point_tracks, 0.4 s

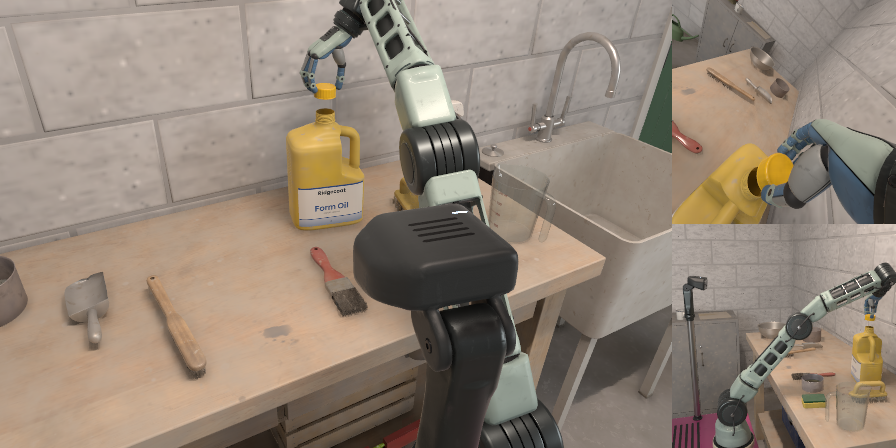R -22 -292 1115, -1 84 54, -94 17 -28, 41, tips 13 12 104, 18 64 105, 4 67 105, -11 60 102, -23 61 92. Camera 1560, 1 -84 -54
0: (324.3, 25.2, 1.050)
1: (338.0, 83.2, 1.123)
2: (310.6, 86.0, 1.106)
3: (0.013, 0.012, 0.104)
4: (0.018, 0.064, 0.105)
5: (0.004, 0.067, 0.105)
6: (-0.011, 0.060, 0.102)
7: (-0.023, 0.061, 0.092)

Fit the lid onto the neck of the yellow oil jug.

0: (324.3, 27.5, 1.052)
1: (334.6, 85.6, 1.123)
2: (314.0, 87.7, 1.110)
3: (0.013, 0.031, 0.101)
4: (0.017, 0.054, 0.104)
5: (0.003, 0.060, 0.104)
6: (-0.010, 0.058, 0.101)
